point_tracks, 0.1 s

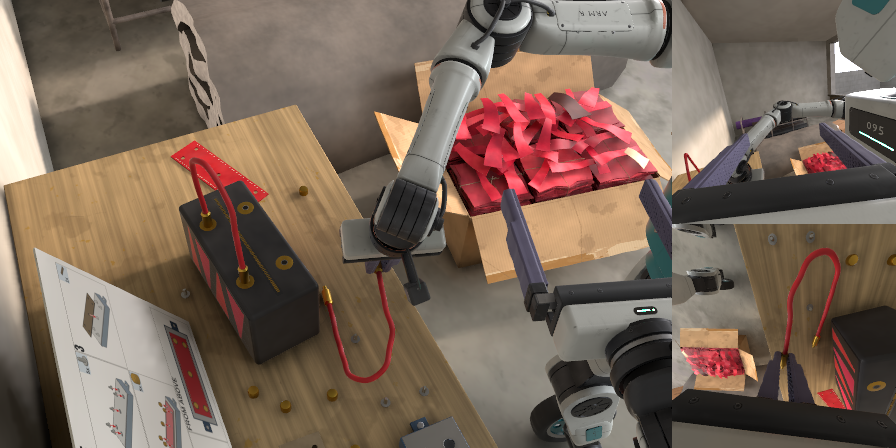R 62 58 1076, -7 28 96, -99 8 -10, 12. L 239 -23 711, -8 -72 69, 100 -7 4, 128. Base. Camera 959, 0 -64 -77
0: (388.4, 241.5, 0.961)
1: (387.7, 261.4, 1.078)
2: (366.1, 263.3, 1.075)
10: (622.9, 297.3, 0.629)
11: (654.3, 194.8, 0.714)
12: (504.9, 205.0, 0.708)
base: (0.000, 0.000, 0.000)

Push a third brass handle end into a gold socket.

0: (394.7, 207.5, 0.933)
1: (388.2, 239.0, 1.046)
2: (374.2, 240.2, 1.043)
10: (623.2, 296.8, 0.629)
11: (654.5, 194.4, 0.714)
12: (505.1, 204.6, 0.708)
